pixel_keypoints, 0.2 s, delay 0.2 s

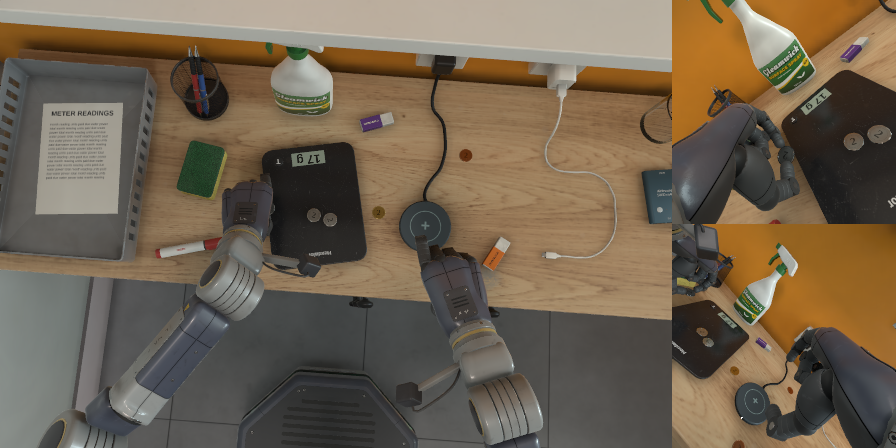R 135 65 784, -6 -23 97, -29 -93 -24, 40, tips 15 9 115, 15 84 116, 6 43 74, -10 40 66, -21 39 59. L -119 -28 900, 1 1 100, -2 100 -1, 10, tips 17 -29 107, 18 -63 108, 6 -45 64, -10 -42 57, -22 -41 52. Camera 950, 1 -15 -99

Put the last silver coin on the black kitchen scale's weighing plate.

R610607500594588499585538501t499500500i500500500m500500500r500500500l499500499 L448457541454483533456466535t500498499i501504498m500500500r500500500l501500500
